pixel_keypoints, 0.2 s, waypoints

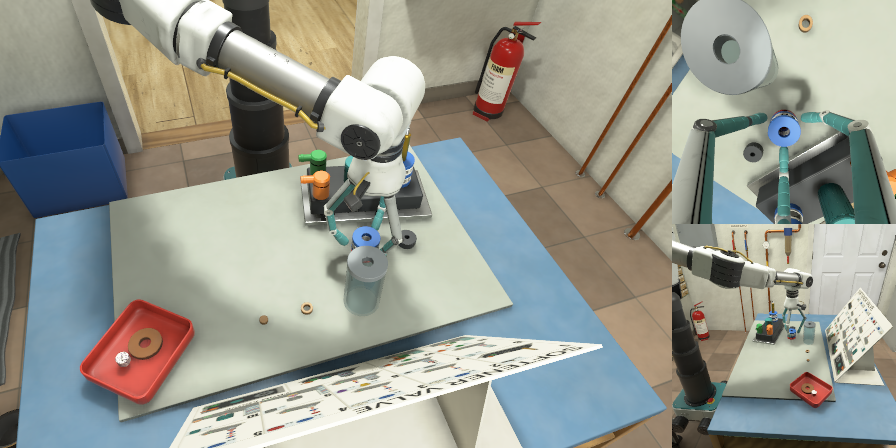R 52 27 822, -5 65 76, -53 -66 53, 59, tips 0 -36 199, 31 18 199, -31 18 199. Base. Camera 1484, 5 -65 -76

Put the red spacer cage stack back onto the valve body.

R535464524539556523517514519t500500500i500500500m500500500 B500500500
